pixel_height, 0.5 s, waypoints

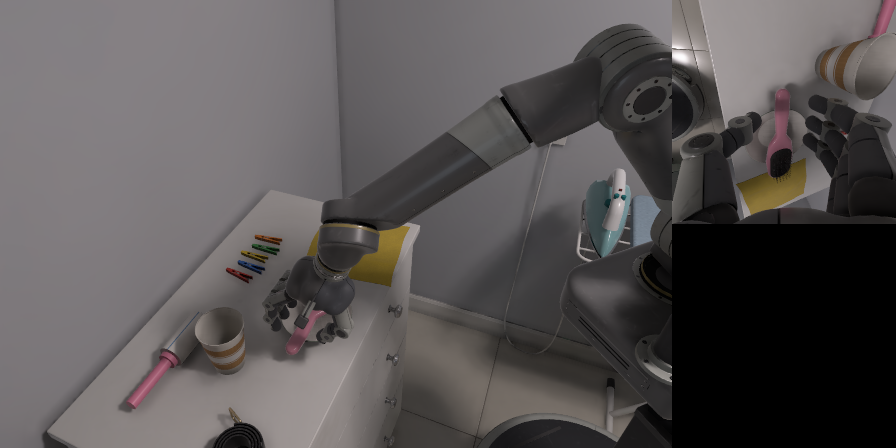R -90 723 599, -33 93 15, -85 -36 38, 60, tips 0 -43 176, 30 40 178, 0 40 178, -30 40 178. Camera 829, -3 63 77, 100 4 0

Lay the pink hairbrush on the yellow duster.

R297337048500500500483t500510500i500491500m500491500r500491500
